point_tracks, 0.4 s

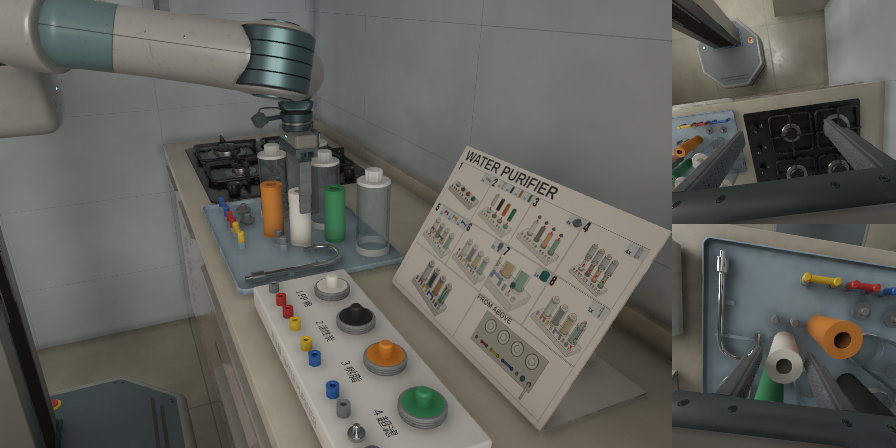R -82 -50 1174, 1 92 40, -37 -37 85, 68. L -472 -542 1434, 1 91 40, -38 -37 85, 128. Base. Camera 532, -1 -91 -40
0: (296.7, 148.6, 1.125)
1: (304.9, 207.5, 1.136)
2: (292.7, 194.3, 1.211)
10: (156.4, -23.3, 1.385)
11: (160.2, 23.8, 1.496)
12: (165.6, 26.5, 1.371)
base: (0.000, 0.000, 0.000)

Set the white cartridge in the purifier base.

0: (296.7, 151.8, 1.128)
1: (305.1, 210.4, 1.139)
2: (293.0, 197.2, 1.214)
10: (156.3, -23.3, 1.385)
11: (160.2, 23.8, 1.496)
12: (165.6, 26.6, 1.371)
